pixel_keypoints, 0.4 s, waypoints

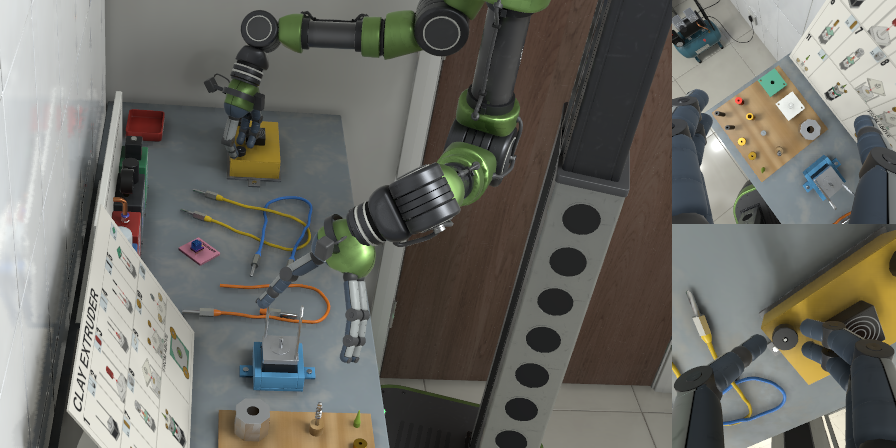R -192 -157 2178, -9 77 63, 41 -55 73, 30, tips 0 -24 145, 12 23 147, -12 23 147. L -38 135 1469, -43 89 12, -79 -44 43, 126, tips 0 75 145, 12 -74 147, -12 -74 147. Base. Camera 1281, 12 -79 -60

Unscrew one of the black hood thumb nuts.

R405310503392392504415380500t500500500i500500500m500500500 L510530500 B500500500
